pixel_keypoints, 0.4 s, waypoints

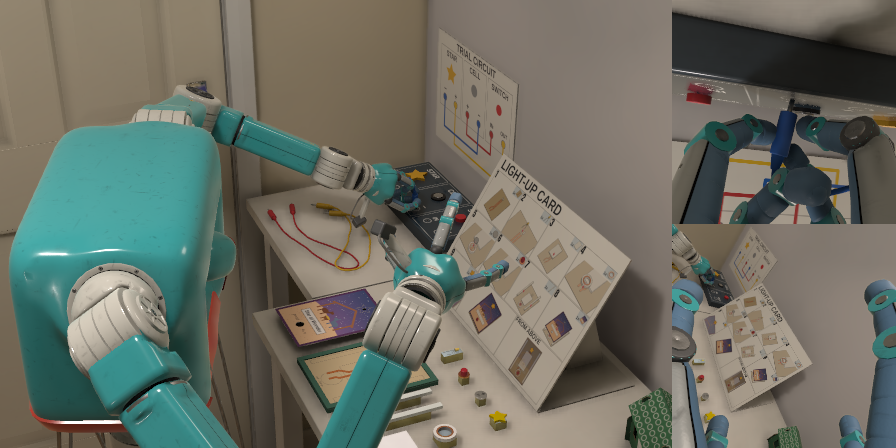R 136 36 1400, 30 -38 88, 94 24 -22, 126, tips 0 -73 123, 72 0 123, 0 72 123, -72 0 123. L 162 -61 2310, 80 23 55, -59 44 68, 0, tips 0 20 123, 16 0 122, 0 17 79, -6 0 122. Base. Camera 1159, -2 -87 -50

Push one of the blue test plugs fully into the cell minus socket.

R585603500 L532433500t500500500i486500497m500500500r488500502
